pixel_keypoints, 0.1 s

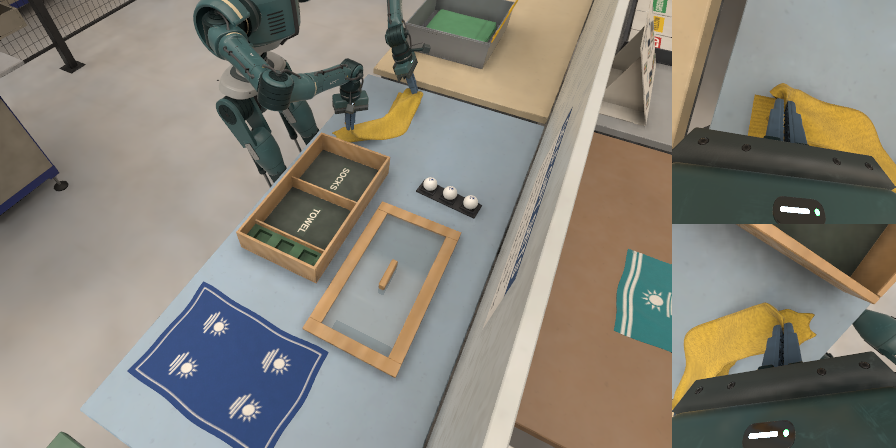R 48 -337 1435, 1 61 79, -98 16 -11, 3. L 292 -502 1559, 41 68 61, -37 73 -57, 4. Base. Camera 1009, -2 -61 -80

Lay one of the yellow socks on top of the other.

R509312517511355516508355517 L563258516572305513574298517
